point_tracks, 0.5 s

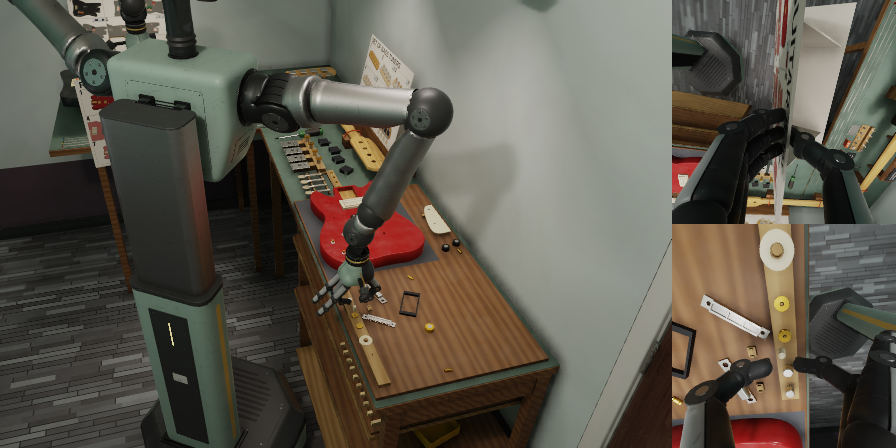R 49 208 1535, -3 81 59, -96 14 -23, 21, tips 0 -21 129, 23 100 131, 0 17 130, -23 102 130. L -616 -477 1867, -5 77 64, -42 -60 68, 0, tips 0 9 144, 23 -6 146, 0 -6 146, -23 -6 146. Base. Camera 1122, 2 -81 -59
0: (355.6, 266.9, 1.465)
1: (360.7, 300.4, 1.540)
2: (346.0, 303.0, 1.530)
3: (0.000, -0.021, 0.129)
4: (0.023, 0.100, 0.131)
5: (0.000, 0.017, 0.130)
6: (-0.023, 0.102, 0.130)
10: (137.2, 38.2, 1.790)
11: (142.8, 73.2, 1.874)
12: (143.9, 75.8, 1.860)
13: (0.000, 0.009, 0.144)
14: (0.023, -0.006, 0.146)
15: (0.000, -0.006, 0.146)
16: (-0.023, -0.006, 0.146)
base: (0.000, 0.000, 0.000)

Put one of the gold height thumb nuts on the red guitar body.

0: (354.5, 273.5, 1.459)
1: (359.5, 306.7, 1.534)
2: (345.0, 309.3, 1.525)
3: (0.000, -0.019, 0.129)
4: (0.023, 0.103, 0.129)
5: (0.000, 0.017, 0.131)
6: (-0.023, 0.103, 0.129)
10: (137.4, 38.0, 1.790)
11: (142.9, 72.9, 1.874)
12: (144.1, 75.6, 1.860)
13: (0.000, -0.012, 0.132)
14: (0.023, 0.008, 0.138)
15: (0.000, 0.008, 0.139)
16: (-0.023, 0.008, 0.139)
